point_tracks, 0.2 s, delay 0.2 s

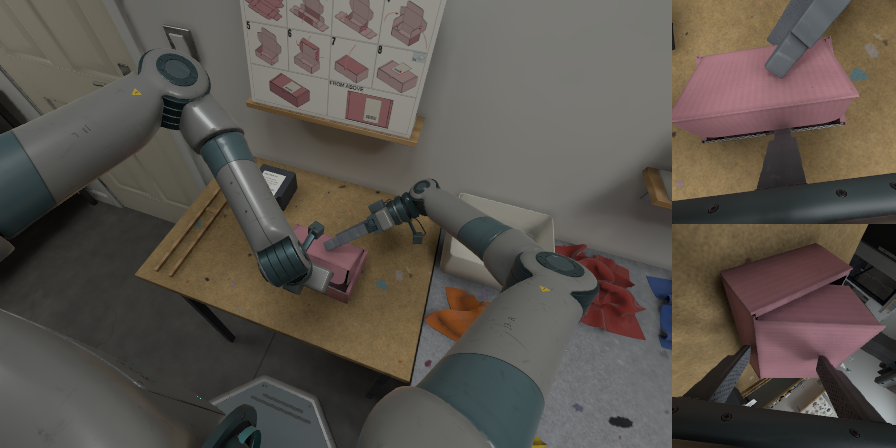R 0 44 820, -85 42 33, -29 16 -94, 96. L -57 138 766, 12 29 95, 92 33 -22, 0. Base. Camera 791, 1 -58 -82
0: (375.0, 220.8, 0.780)
1: (340.8, 235.2, 0.874)
2: (328.1, 244.7, 0.765)
10: (301.3, 271.7, 0.652)
11: (315.9, 280.2, 0.763)
12: (308.6, 277.2, 0.768)
base: (0.000, 0.000, 0.000)

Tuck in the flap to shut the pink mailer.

0: (373.5, 223.0, 0.777)
1: (340.1, 236.2, 0.874)
2: (326.9, 248.1, 0.767)
10: (301.5, 271.6, 0.653)
11: (316.1, 279.7, 0.765)
12: (308.8, 276.8, 0.769)
